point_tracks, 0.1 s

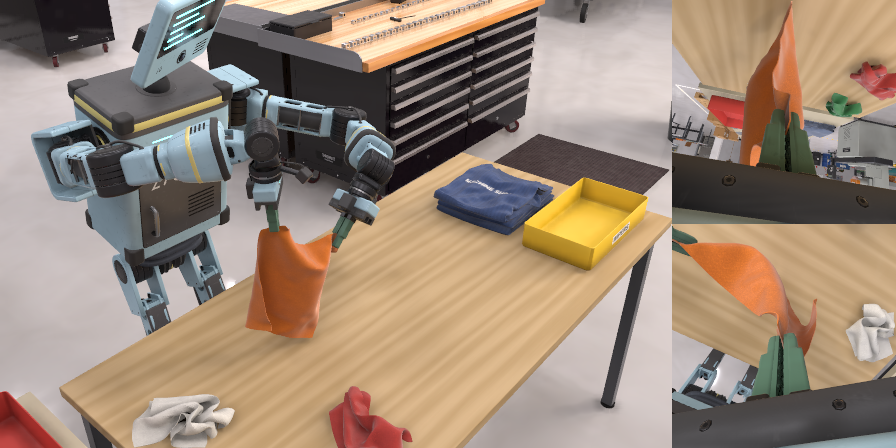R -135 2 1505, 7 83 56, -4 56 -83, 3. L -2 43 1662, -47 88 -10, 74 33 -59, 2. Base. Camera 1138, -2 -86 -51
0: (266.1, 176.2, 1.438)
1: (273.7, 220.9, 1.515)
2: (272.5, 226.7, 1.496)
10: (357.7, 197.4, 1.674)
11: (337.7, 242.5, 1.655)
12: (330.9, 239.3, 1.668)
base: (0.000, 0.000, 0.000)

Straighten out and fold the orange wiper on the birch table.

0: (268.3, 181.9, 1.440)
1: (275.8, 225.3, 1.519)
2: (276.3, 231.9, 1.498)
10: (361.0, 189.6, 1.665)
11: (342.9, 236.1, 1.658)
12: (336.7, 233.2, 1.670)
